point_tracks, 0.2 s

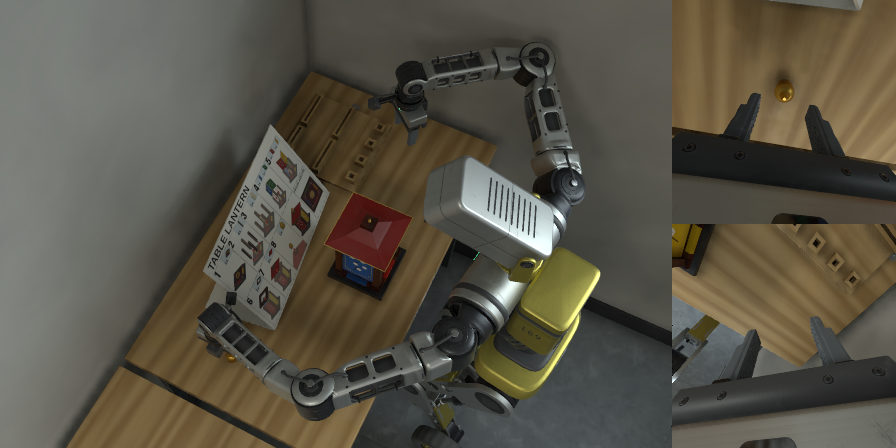R 174 -235 1942, 2 46 89, -39 -81 43, 60. L -259 301 1869, 1 46 89, 89 40 -22, 54. Base. Camera 1856, -1 -46 -89
0: (407.7, 100.3, 1.835)
1: (411.5, 141.4, 1.924)
2: (397.6, 116.9, 1.959)
10: (220.2, 331.8, 1.762)
11: (240.7, 355.1, 1.861)
12: (214.0, 341.7, 1.877)
base: (0.000, 0.000, 0.000)

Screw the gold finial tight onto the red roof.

0: (407.7, 100.2, 1.835)
1: (411.5, 141.4, 1.924)
2: (397.6, 116.9, 1.959)
10: (221.4, 334.0, 1.776)
11: (241.6, 357.0, 1.874)
12: (215.2, 343.7, 1.890)
